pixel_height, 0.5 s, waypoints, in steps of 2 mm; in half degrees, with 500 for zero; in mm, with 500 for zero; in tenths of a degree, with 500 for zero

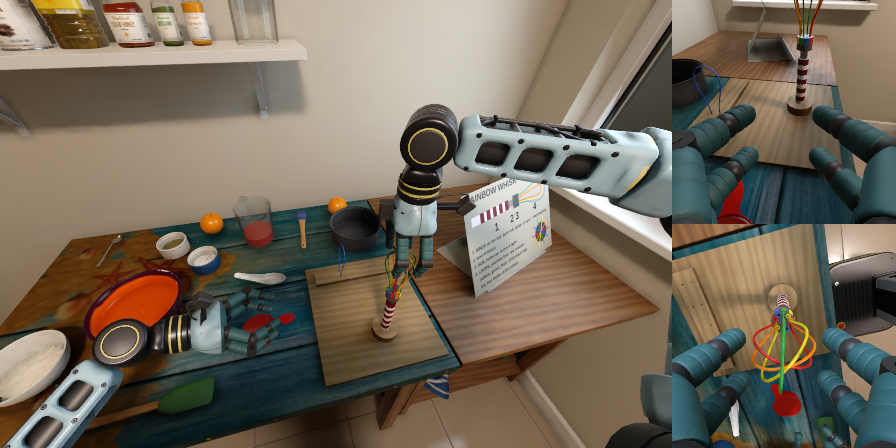R 123 342 313, 2 100 -1, 0 -1 -100, 54, tips 19 -35 131, 19 35 131, -19 35 131, -19 -35 131. L -128 452 257, 90 26 36, 37 0 -93, 40, tips 18 28 131, 19 -28 131, -19 -28 131, -19 28 131. Base. Camera 1389, 0 65 76, 100 0 0

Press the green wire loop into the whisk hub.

R398271501502604501501t500499500i500501500m500500500r500499500 L269315468501499499501t500500500i500500500m500500500r500500500 B500500500
